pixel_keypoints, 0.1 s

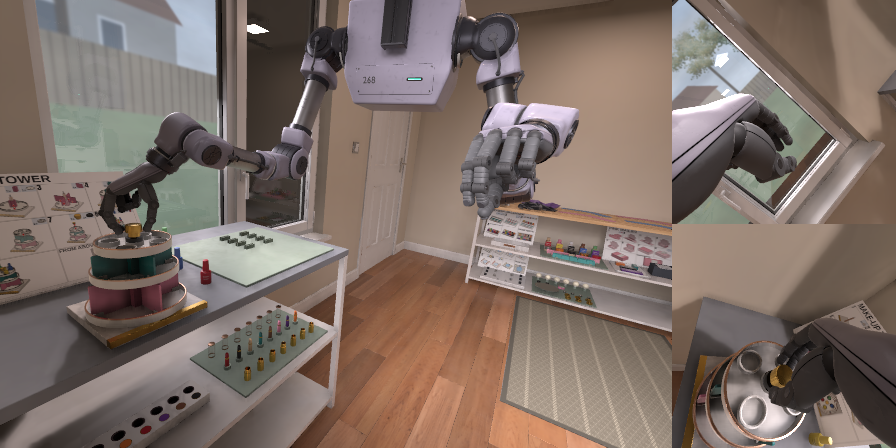R -424 6 649, -7 97 25, -90 4 -43, 33, tips 15 23 124, 23 71 125, 5 70 125, -12 42 59, -27 39 54. L 183 -27 394, -39 88 -26, 65 46 61, 15, tips 15 -32 124, 22 -62 125, 5 -62 125, -11 -40 66, -27 -38 60. Base. Camera 390, 8 -97 -24

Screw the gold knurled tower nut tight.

R293417501312499519282507480t500500500i500500500m500500500r500499505l500499504 L666354500647478503636454496t500500499i500500500m500500500r500500500l500500500 B500500500
